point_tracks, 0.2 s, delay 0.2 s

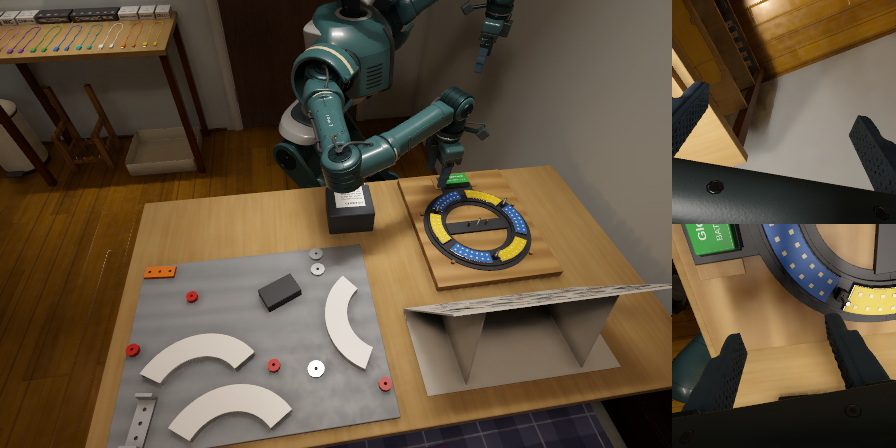R 266 -132 1004, -1 65 76, 23 74 -63, 62. L 436 -487 1121, -1 65 76, 44 -68 59, 110. Base. Camera 792, 1 -65 -76
0: (445.9, 135.7, 0.913)
1: (429.3, 163.3, 1.030)
2: (441.6, 183.6, 0.978)
10: (495.6, 15.2, 1.030)
11: (486.6, 49.6, 1.159)
12: (477.2, 68.0, 1.082)
base: (0.000, 0.000, 0.000)

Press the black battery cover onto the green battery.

0: (412.5, 154.1, 0.867)
1: (397.5, 181.2, 0.982)
2: (411.2, 203.0, 0.931)
10: (495.5, 15.1, 1.030)
11: (486.5, 49.5, 1.159)
12: (477.1, 68.0, 1.082)
